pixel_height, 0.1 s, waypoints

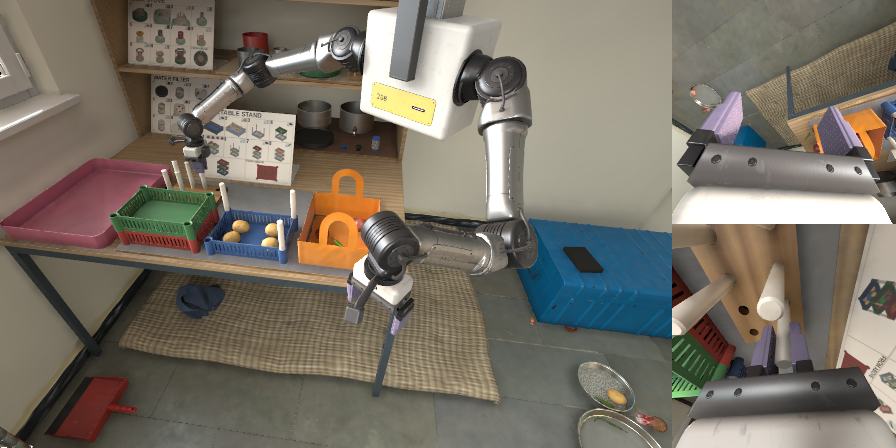R -507 682 1155, -1 100 0, 12 0 99, 17. L 98 525 392, 0 100 0, -73 0 68, 94. Base. Camera 813, 2 63 77, 100 -4 0

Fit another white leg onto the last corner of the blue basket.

R196155188500502499492 L376306287 B500500500
